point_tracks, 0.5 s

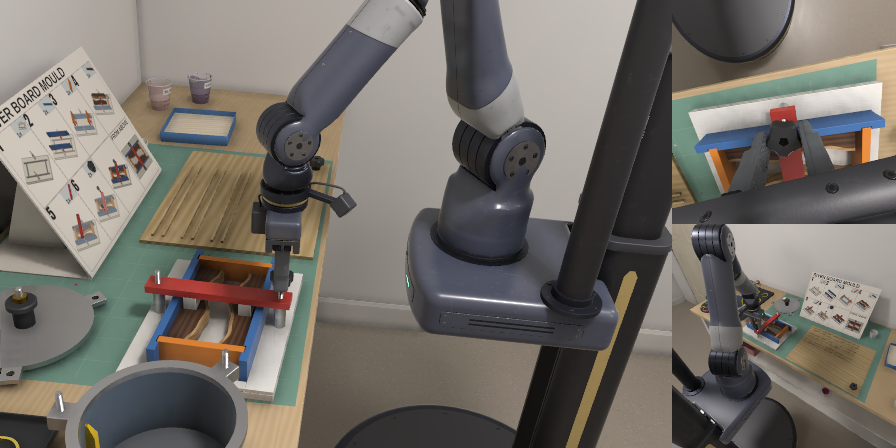R -80 75 1029, -8 86 50, 3 51 -86, 33. Base. Camera 1501, 8 -86 -50
0: (283.9, 202.5, 0.969)
1: (281.1, 263.9, 1.052)
2: (279.9, 284.3, 1.006)
base: (0.000, 0.000, 0.000)

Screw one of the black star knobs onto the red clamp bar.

0: (283.8, 209.7, 0.976)
1: (280.6, 272.8, 1.053)
2: (279.7, 288.1, 1.019)
